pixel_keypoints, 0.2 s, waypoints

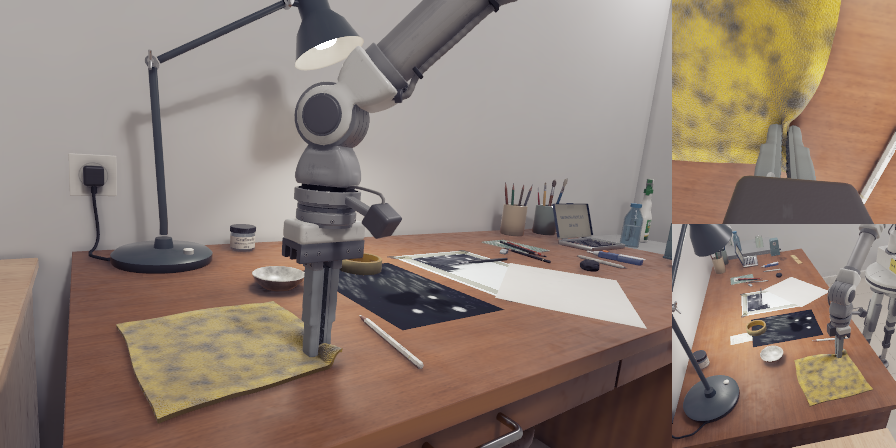R -21 132 464, -8 98 16, 81 -3 58, 4. Camera 220, 7 -98 -16

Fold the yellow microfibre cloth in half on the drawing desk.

R487519498472679501487674496
